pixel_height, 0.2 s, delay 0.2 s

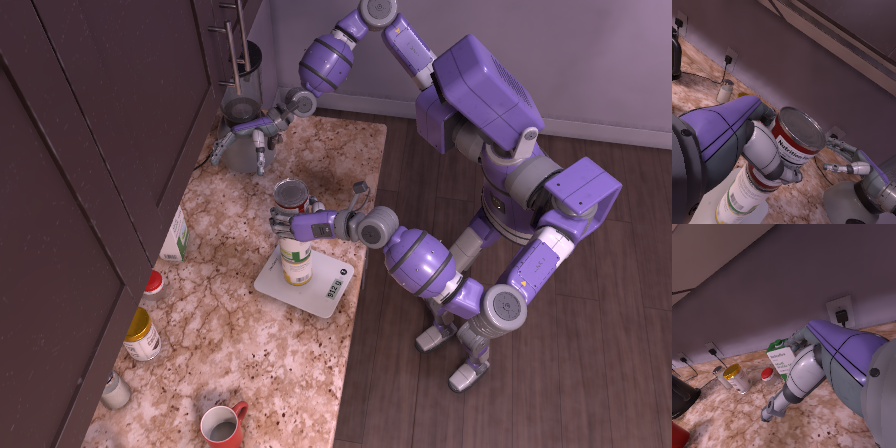R -239 1125 998, -26 49 -83, -97 -11 24, 96, tips 15 -12 123, 22 105 124, 4 106 125, -12 107 122. L -98 1072 830, -46 42 78, 86 0 50, 67, tips 15 -4 124, 20 -85 125, 4 -87 125, -13 -86 122. Camera 1377, 0 81 59, 100 0 0

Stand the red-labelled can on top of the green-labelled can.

R237164252t500500500i500499501m500500500r500500500 L291209295499500499485t502456492i500525497m501515498r501507500
